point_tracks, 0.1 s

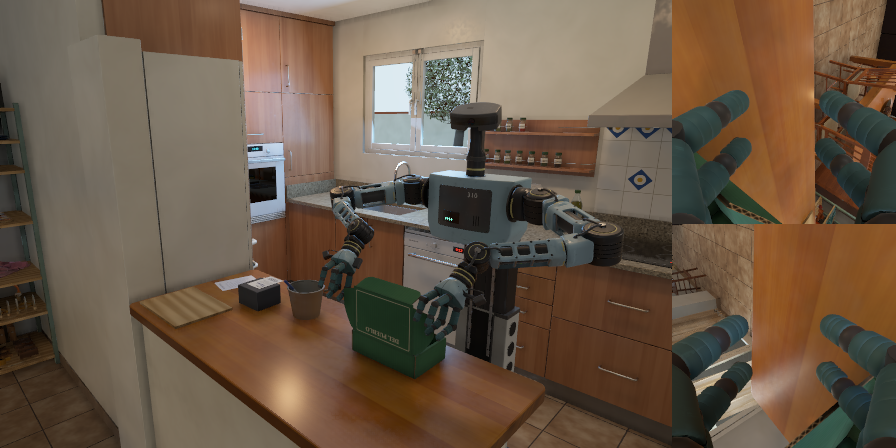R -16 197 1347, -43 79 -45, 38 61 70, 45, tips 18 -30 132, 19 31 131, -19 31 131, -19 -31 131. L 228 250 1109, -62 74 -27, -54 -65 -54, 44, tips 19 30 131, 19 -30 131, -19 -31 131, -19 31 131. Base. Camera 1627, -1 -97 -23
0: (346.5, 256.3, 1.401)
1: (325.4, 283.6, 1.324)
2: (333.8, 294.6, 1.370)
3: (0.018, -0.030, 0.132)
4: (0.019, 0.031, 0.131)
5: (-0.019, 0.031, 0.131)
6: (-0.019, -0.031, 0.131)
10: (454.7, 287.0, 1.141)
11: (422.3, 318.1, 1.092)
12: (433.6, 331.9, 1.126)
13: (0.019, 0.030, 0.131)
14: (0.019, -0.030, 0.131)
15: (-0.019, -0.031, 0.131)
16: (-0.019, 0.031, 0.131)
base: (0.000, 0.000, 0.000)

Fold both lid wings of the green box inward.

0: (353.5, 254.5, 1.399)
1: (336.2, 284.0, 1.322)
2: (343.7, 293.8, 1.371)
3: (0.018, -0.030, 0.131)
4: (0.019, 0.030, 0.131)
5: (-0.019, 0.030, 0.131)
10: (452.8, 282.0, 1.161)
11: (419.2, 313.0, 1.122)
12: (432.0, 326.0, 1.154)
